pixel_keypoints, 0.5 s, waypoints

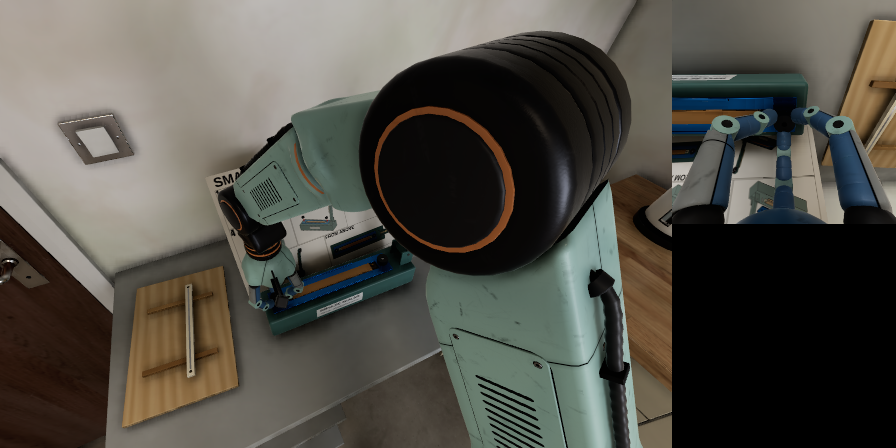R -122 146 626, 0 70 71, -99 -8 8, 19, tips 0 -17 146, 16 9 146, -15 9 146. Base. Camera 635, 0 -71 -71

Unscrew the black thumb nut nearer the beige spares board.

R430549500443598514436611486t500507497i490491494m511496495 B500500500
